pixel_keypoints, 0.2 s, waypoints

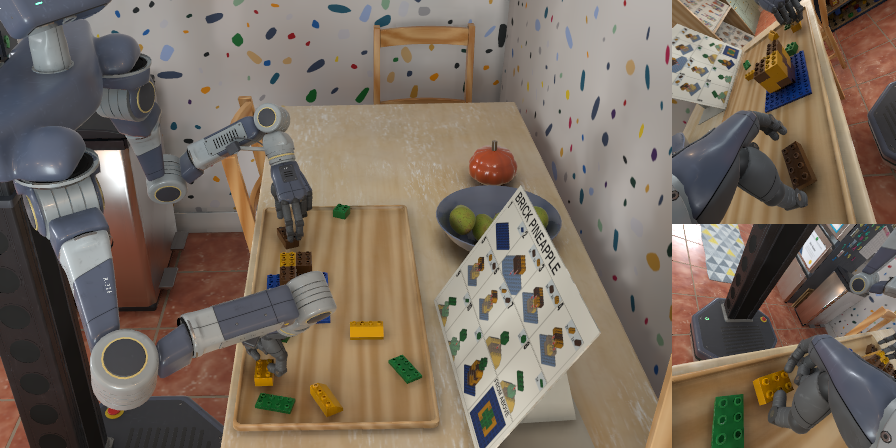R -126 253 1405, 2 84 54, -70 -38 61, 15, tips 18 25 107, 18 67 108, 6 44 70, -10 40 62, -21 39 56. L -109 1 1760, 2 84 53, -37 -49 79, 83, tips 15 2 124, 24 -96 125, 6 -96 125, -10 -40 66, -21 -39 60. Base. Camera 1734, -2 -84 -54

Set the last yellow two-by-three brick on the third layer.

R426607498434691501427682495t500506498i501493498m500500497r500500497l501501499 L448429500442482501458518498t500500500i500500500r500500500l500500500 B500500500
